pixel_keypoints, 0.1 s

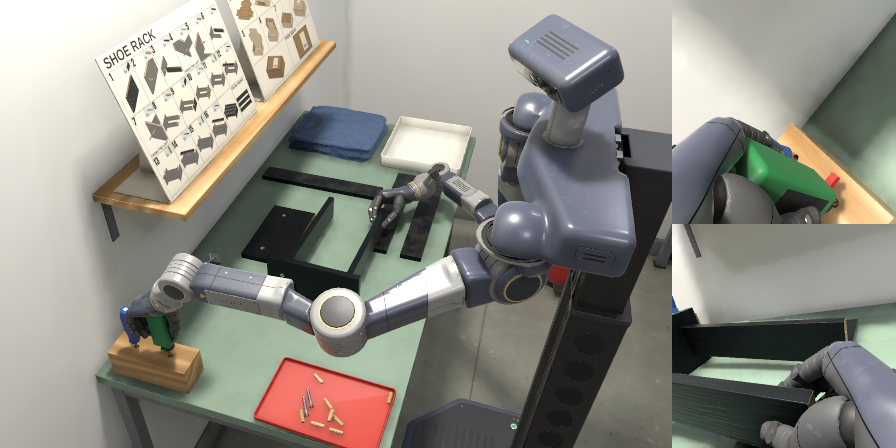R 126 -3 1682, -38 89 -26, -92 -38 7, 8, tips 19 35 124, 22 60 126, 4 57 125, -12 54 122, -27 56 108. L -365 223 1227, -2 82 56, 83 33 -45, 34, tips 27 -23 124, 21 -74 125, 4 -70 125, -12 -67 122, -28 -68 109. Base. Camera 1093, 0 -79 -62

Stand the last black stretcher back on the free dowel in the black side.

R558443501546500501539495501t496544474i497468482m501483490r501495498l500500500 L317591500334663501318649499t501502500i501498500m500498500r500498500l500498500 B500500500
